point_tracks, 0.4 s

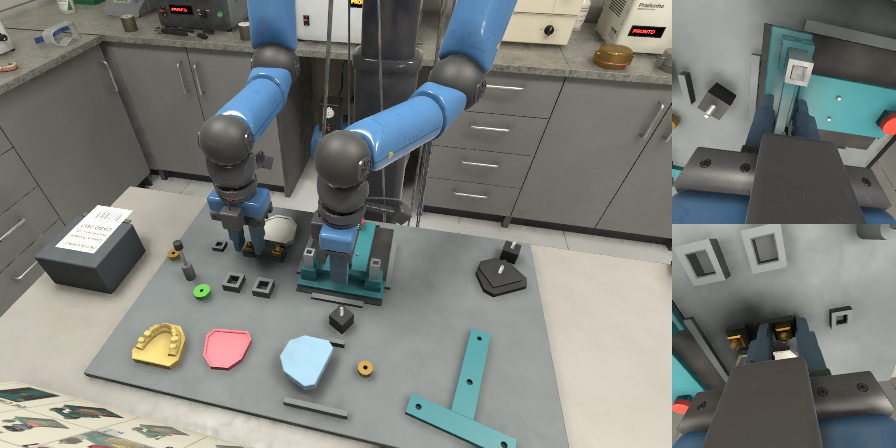R -163 37 735, 0 73 69, -98 -15 16, 29. L 10 77 667, 0 73 68, 22 -67 71, 24. Base. Camera 1445, -1 -73 -68
0: (237.2, 193.1, 0.652)
1: (260.7, 244.9, 0.731)
2: (236.3, 240.8, 0.739)
10: (341.0, 216.2, 0.586)
11: (343.3, 258.9, 0.683)
12: (337.9, 278.2, 0.652)
base: (0.000, 0.000, 0.000)

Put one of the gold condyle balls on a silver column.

0: (237.3, 193.7, 0.653)
1: (253.6, 244.3, 0.733)
2: (243.4, 242.6, 0.737)
10: (341.3, 216.1, 0.586)
11: (343.3, 258.9, 0.683)
12: (338.0, 278.2, 0.652)
